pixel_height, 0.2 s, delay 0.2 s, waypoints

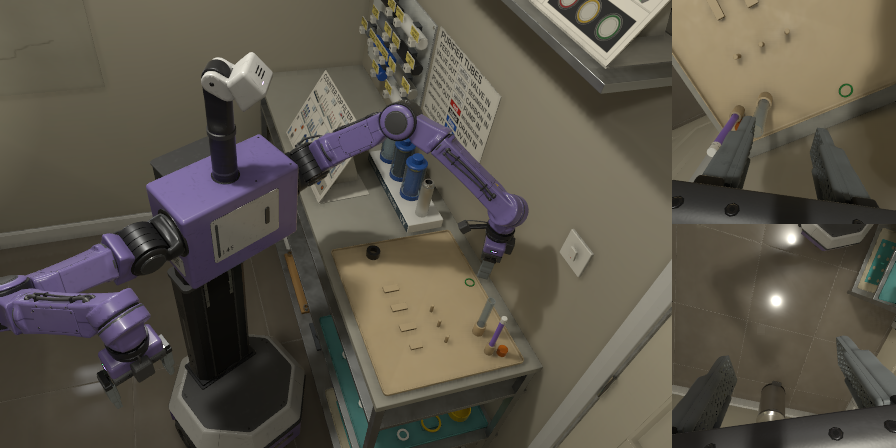R -288 966 511, 0 100 0, 75 0 67, 94. L 475 1118 961, 0 100 1, 32 -1 95, 53. Base. Camera 1366, 5 72 70, 100 -7 0

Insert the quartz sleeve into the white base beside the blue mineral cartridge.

R141381400 L486270237500485500492 B500500500
